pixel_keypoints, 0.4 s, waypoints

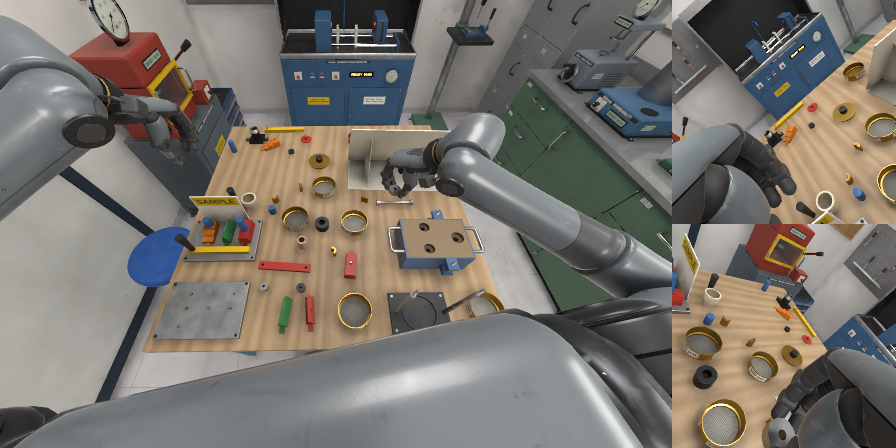R 152 -91 572, -1 55 84, -58 -68 44, 21, tips 16 27 124, 25 66 124, 6 64 125, -14 42 57. L -309 -147 457, 0 54 84, -6 84 -54, 26, tips 16 -25 124, 25 -68 124, 6 -68 125, -13 -40 67. Base. Head -11 57. Camera 1587, 0 -55 -84

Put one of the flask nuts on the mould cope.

R615442532600492537589486516t501513497i500495499m500491497r500499501 L306300497343405494354379501t500500500i500500500m500500500r500500500 B500500500 E501500
